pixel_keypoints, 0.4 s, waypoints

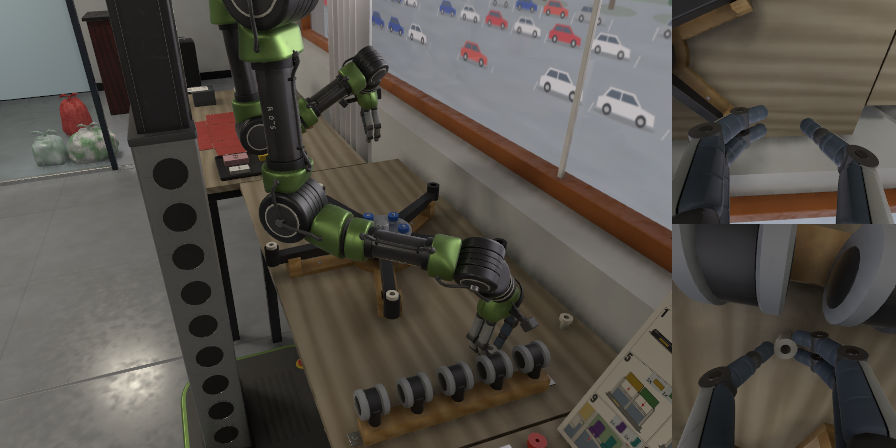R 305 239 976, 3 86 51, -84 29 -45, 20, tips 0 -19 146, 12 18 147, -12 18 147. L 101 -271 1491, 12 82 56, -22 -53 82, 36, tips 0 27 145, 12 -26 146, -12 -27 147. Base. Camera 740, -3 -86 -50

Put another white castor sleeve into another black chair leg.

R662610500657678496649685503t500506498i500496499m500496499 L529306500530357502536370497t500500500i500500500m500499500
